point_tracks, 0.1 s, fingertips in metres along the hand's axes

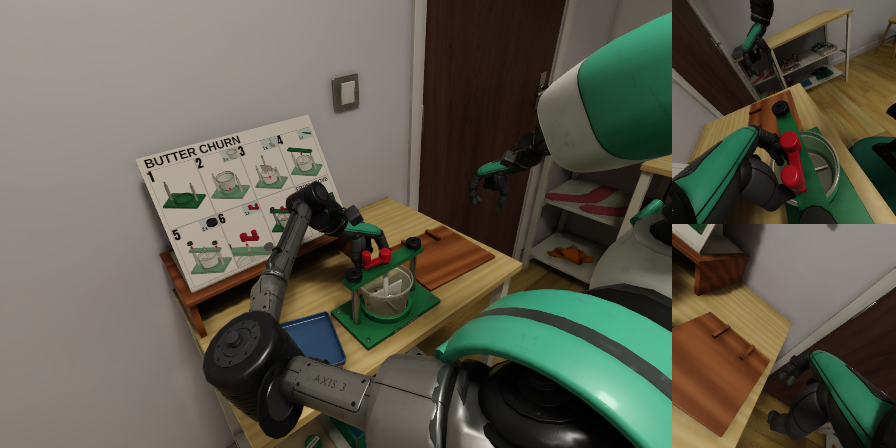R 382 -52 942, 7 85 52, -57 -39 72, 44, tips 15 17 124, 23 77 126, 6 76 125, -10 40 66, -22 39 59. L 80 99 790, 23 92 32, -75 37 -54, 27, tips 15 -26 124, 23 -68 125, 7 -68 125, -9 -40 65, -21 -39 59. Base. Camera 601, -8 -85 -52
0: (492.8, 157.8, 0.880)
1: (497.0, 207.1, 0.919)
2: (475.1, 198.2, 0.966)
3 thumb: (0.015, 0.017, 0.124)
4 index: (0.023, 0.077, 0.126)
5 middle: (0.006, 0.076, 0.125)
6 ring: (-0.010, 0.040, 0.066)
7 little: (-0.022, 0.039, 0.059)
10: (361.0, 217.2, 0.752)
11: (364.6, 274.5, 0.778)
12: (380.1, 264.6, 0.803)
13 thumb: (0.015, -0.026, 0.124)
14 index: (0.023, -0.068, 0.125)
15 middle: (0.007, -0.068, 0.125)
16 ring: (-0.009, -0.040, 0.065)
17 little: (-0.021, -0.039, 0.059)
base: (0.000, 0.000, 0.000)

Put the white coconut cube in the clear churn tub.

0: (492.9, 157.8, 0.880)
1: (497.0, 207.1, 0.919)
2: (475.2, 198.2, 0.965)
3 thumb: (0.014, 0.017, 0.124)
5 middle: (0.006, 0.075, 0.125)
7 little: (-0.021, 0.039, 0.059)
10: (353.9, 200.2, 0.733)
11: (356.3, 259.1, 0.762)
12: (373.2, 249.8, 0.786)
14 index: (0.023, -0.067, 0.125)
16 ring: (-0.010, -0.040, 0.065)
